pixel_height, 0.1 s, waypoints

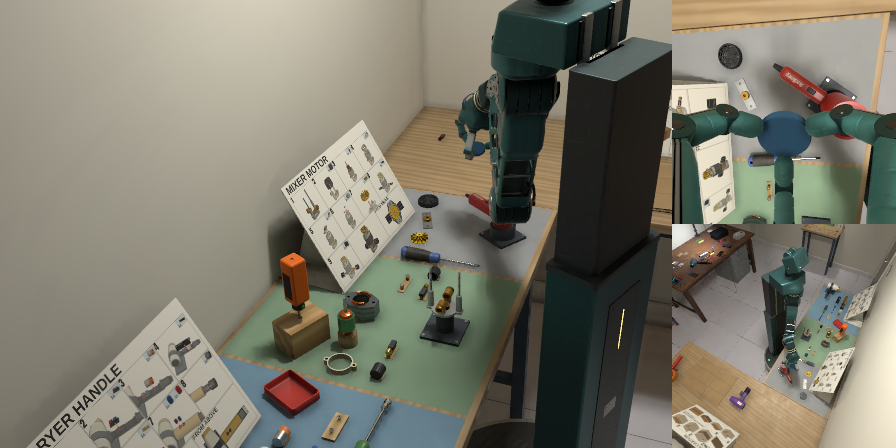R 288 895 1798, -3 97 25, 54 23 -81, 42, tips 0 -29 136, 26 15 136, -25 14 136. Base. Camera 1134, -4 52 85, 100 8 0

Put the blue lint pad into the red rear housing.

R488161211485511499486t500507497i494492496m506493497 B500500500
